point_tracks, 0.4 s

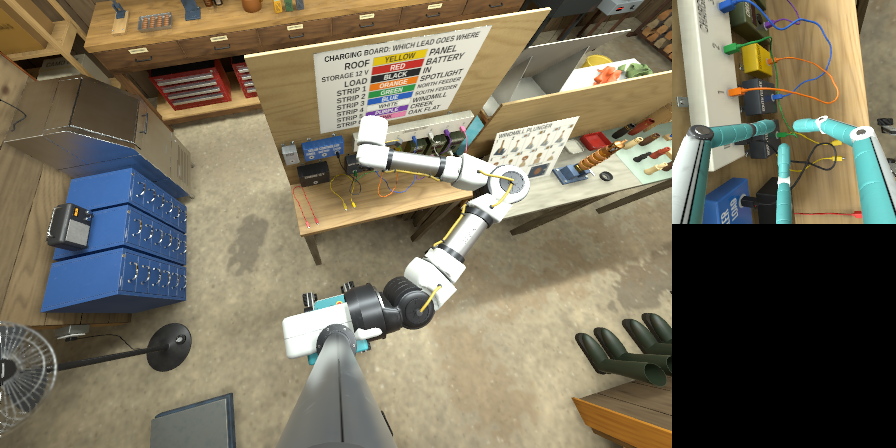R 158 -261 916, 19 -2 98, -39 92 9, 26, tips 0 -19 199, 17 10 199, -17 10 199. Base. Camera 1047, 0 -37 -93
0: (373.0, 150.2, 0.798)
1: (375.9, 153.8, 0.914)
2: (371.4, 164.4, 0.918)
3: (0.000, -0.019, 0.199)
4: (0.017, 0.010, 0.199)
5: (-0.017, 0.010, 0.199)
base: (0.000, 0.000, 0.000)

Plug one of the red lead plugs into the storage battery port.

0: (373.8, 150.2, 0.799)
1: (376.6, 153.8, 0.915)
2: (372.0, 164.4, 0.919)
3: (0.000, -0.018, 0.199)
base: (0.002, 0.058, 0.000)
